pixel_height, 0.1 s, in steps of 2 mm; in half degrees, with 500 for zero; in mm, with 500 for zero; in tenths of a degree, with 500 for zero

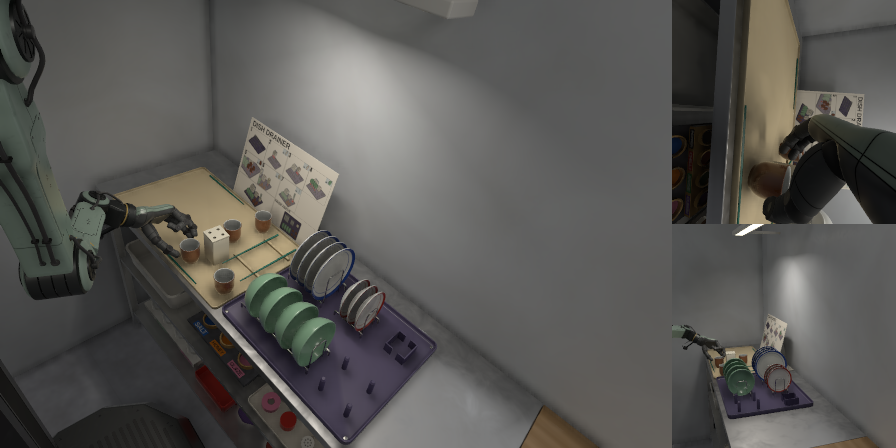R -320 865 884, 75 64 -18, 24 0 97, 71, tips 20 12 148, 30 101 150, 8 102 150, -13 48 79. Base. Camera 1729, 10 63 77, 99 -16 0

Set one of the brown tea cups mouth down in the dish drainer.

R185246425500500500496t500504500i500497500m500498500r499500499 B500500500
